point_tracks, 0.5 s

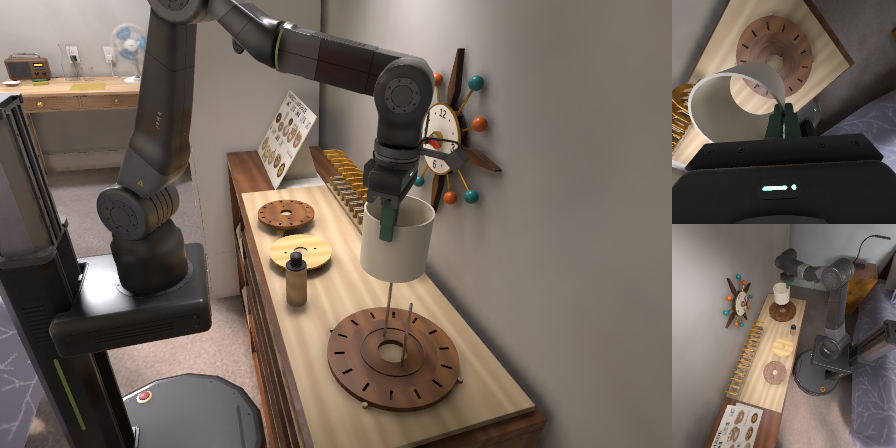R 84 12 677, -4 86 50, -40 45 -80, 3. Base. Camera 655, 4 -87 -49
0: (395.3, 161.0, 0.616)
1: (388.8, 227.4, 0.686)
2: (384.5, 233.9, 0.668)
base: (0.000, 0.000, 0.000)

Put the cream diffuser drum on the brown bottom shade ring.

0: (409.1, 181.7, 0.596)
1: (401.3, 248.4, 0.665)
2: (397.4, 254.7, 0.649)
